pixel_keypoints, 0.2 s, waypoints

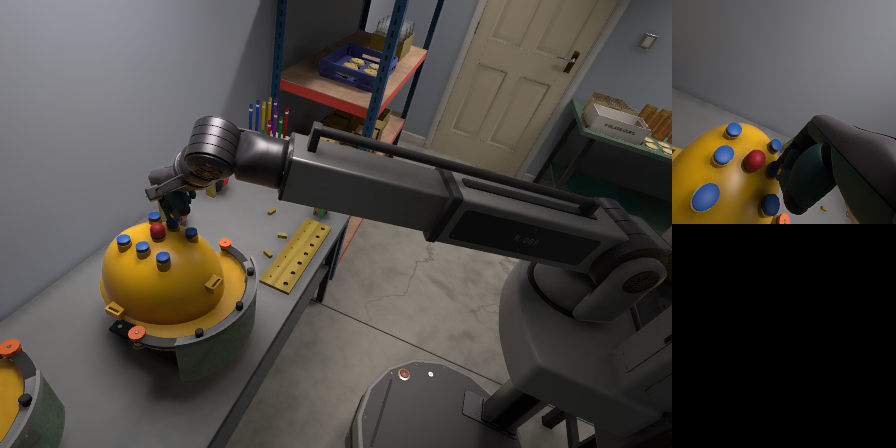R -302 -15 683, -20 73 65, -73 -55 40, 0, tips 21 45 80, 17 52 120, 6 36 87, -9 32 78, -20 32 71. Base. Camera 782, 18 -74 -65

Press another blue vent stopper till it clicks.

R339408490349495490343486491t501501501i500497500m500500500r500500500l501500501 B500500499
